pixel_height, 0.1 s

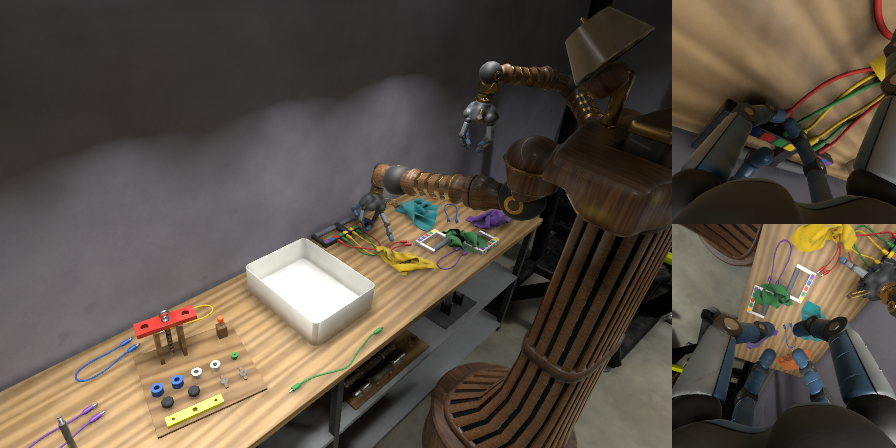R 583 683 1677, 0 100 0, -41 0 91, 44, tips 0 -32 178, 31 0 179, 0 31 178, -32 0 179. L 198 1147 1751, -18 97 -17, 71 1 -70, 162, tips 0 147 155, 10 1 175, 0 -34 132, -11 1 176. Base. Camera 1170, 3 54 84, 100 -5 0

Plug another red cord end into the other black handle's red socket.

R473145486500500500501t500500500i500500500m500500500r500500500 L364228021500500500500t500502498i494498496m500500501r506499496 B500500500
